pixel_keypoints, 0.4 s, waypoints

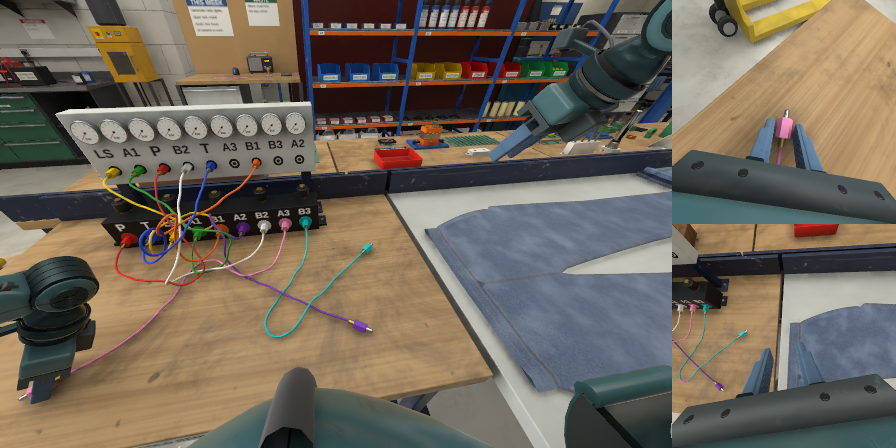R 305 -130 402, -20 35 92, 92 -26 30, 32. L -484 264 370, -45 86 24, -63 -50 60, 26. Base. Camera 454, 0 -77 -63

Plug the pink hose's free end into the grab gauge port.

R749301501657394500677387500 L219655499210728480207745522 B500500500
